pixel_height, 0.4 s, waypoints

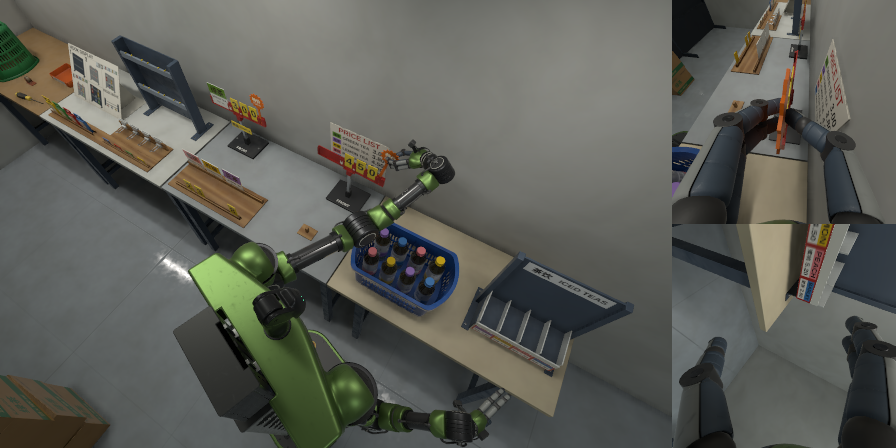R 518 1334 88, 83 39 40, 16 -85 50, 126, tips 0 -75 146, 12 74 147, -12 74 147. L 206 1060 936, -80 48 37, 45 5 89, 0, tips 0 8 145, 12 -7 146, -12 -7 146. Base. Camera 1442, -1 86 52, 100 1 0

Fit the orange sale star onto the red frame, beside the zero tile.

R495408108i500500500m500500500 L391160376500500500501t500486493i500512495m500511495 B500500500
